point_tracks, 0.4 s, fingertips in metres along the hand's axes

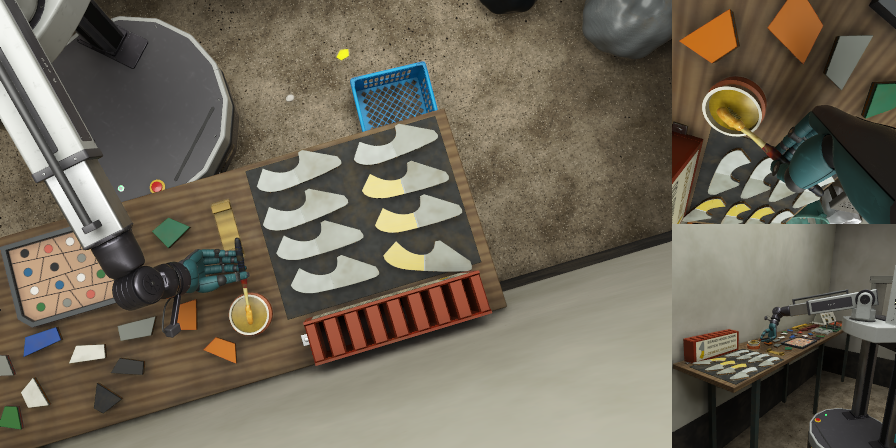R -191 101 1263, 94 -8 33, -34 -8 94, 5, tips 16 36 122, 21 58 122, 5 55 123, -12 54 119, -27 53 107. Base. Camera 2144, 0 -9 -100
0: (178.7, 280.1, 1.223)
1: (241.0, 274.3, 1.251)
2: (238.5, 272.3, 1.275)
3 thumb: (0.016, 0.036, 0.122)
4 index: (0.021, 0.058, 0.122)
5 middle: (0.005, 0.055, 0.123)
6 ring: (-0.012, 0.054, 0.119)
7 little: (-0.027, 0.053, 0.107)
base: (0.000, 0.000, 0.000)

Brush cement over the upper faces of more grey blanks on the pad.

0: (179.3, 280.3, 1.227)
1: (241.1, 274.5, 1.258)
2: (239.2, 273.0, 1.276)
3 thumb: (0.016, 0.053, 0.115)
4 index: (0.021, 0.051, 0.119)
5 middle: (0.005, 0.050, 0.121)
6 ring: (-0.012, 0.053, 0.119)
7 little: (-0.028, 0.054, 0.107)
